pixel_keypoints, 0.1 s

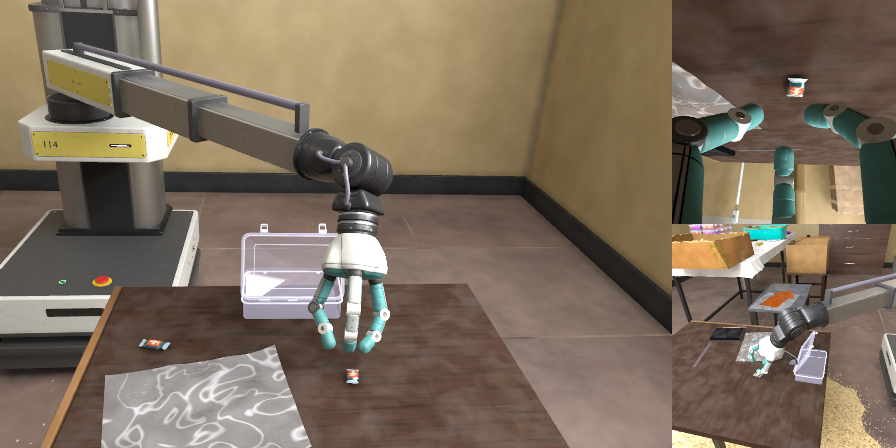R 17 163 793, -9 98 -18, 88 -1 -47, 39, tips 0 -28 147, 24 14 147, -24 14 147. Camera 529, 5 -91 -41

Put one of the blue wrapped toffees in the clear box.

R519551493493676494531681493i500500500m500500500
